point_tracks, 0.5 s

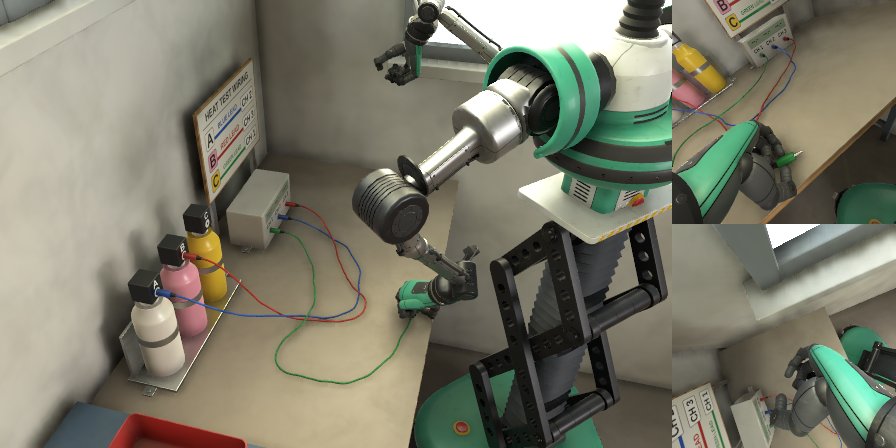R 111 -373 1501, -81 47 36, 55 35 76, 14, tips 17 26 106, 17 68 108, 7 43 74, -10 40 66, -21 39 60. L 187 204 1377, 8 68 73, 88 30 -38, 6, tips 17 -31 106, 18 -62 108, 6 -43 74, -10 -40 66, -22 -39 59. Base. Camera 989, 0 -80 -60
0: (420.3, 46.9, 1.457)
1: (376.0, 70.7, 1.488)
2: (382.6, 78.0, 1.514)
3: (0.017, 0.026, 0.106)
4: (0.017, 0.068, 0.108)
5: (0.007, 0.043, 0.074)
6: (-0.010, 0.040, 0.066)
7: (-0.021, 0.039, 0.060)
10: (416.9, 279.6, 1.290)
11: (421.5, 313.5, 1.372)
12: (410.9, 309.4, 1.382)
13: (0.017, -0.031, 0.106)
14: (0.018, -0.062, 0.108)
15: (0.006, -0.043, 0.074)
16: (-0.010, -0.040, 0.066)
17: (-0.022, -0.039, 0.059)
base: (0.000, 0.000, 0.000)

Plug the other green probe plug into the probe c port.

0: (420.3, 46.8, 1.457)
1: (375.9, 70.6, 1.488)
2: (382.6, 78.0, 1.514)
4: (0.017, 0.067, 0.108)
6: (-0.010, 0.041, 0.065)
10: (416.9, 279.7, 1.290)
11: (420.5, 313.2, 1.373)
12: (411.9, 309.9, 1.381)
13: (0.017, -0.034, 0.106)
14: (0.019, -0.055, 0.107)
15: (0.006, -0.044, 0.074)
17: (-0.021, -0.039, 0.060)
